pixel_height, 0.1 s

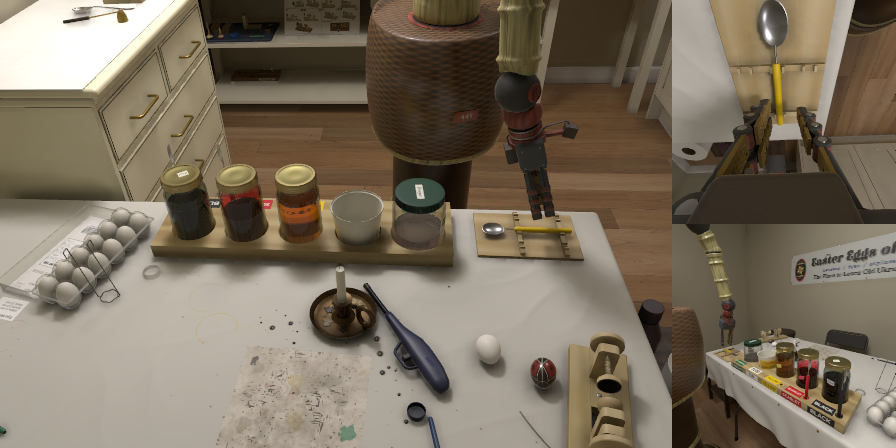R 398 747 964, 31 95 -3, 11 0 99, 35. Camera 837, -4 63 78, 100 6 0

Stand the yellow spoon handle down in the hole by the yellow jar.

R539204085500500500500
